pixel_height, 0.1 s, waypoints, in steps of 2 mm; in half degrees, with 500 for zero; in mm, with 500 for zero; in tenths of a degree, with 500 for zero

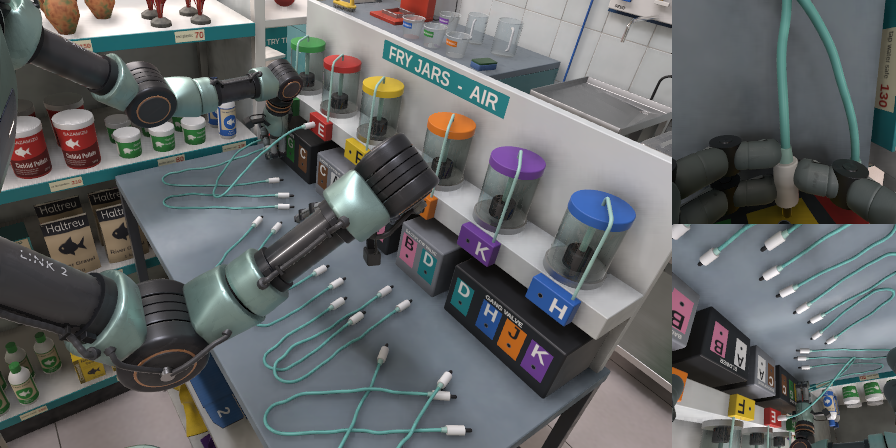R 52 445 618, -14 75 65, -98 0 -21, 126, tips 0 -75 146, 12 74 147, -12 74 147. L -134 630 1174, -19 94 29, -45 -34 82, 6, tips 0 13 128, 12 -9 130, -12 -10 130. Base. Camera 1516, 4 59 81, 100 -7 0

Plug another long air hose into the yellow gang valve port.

R348221535500500500500i500500500m500500500 L269149443500500500494t500485490i500512493m500514492
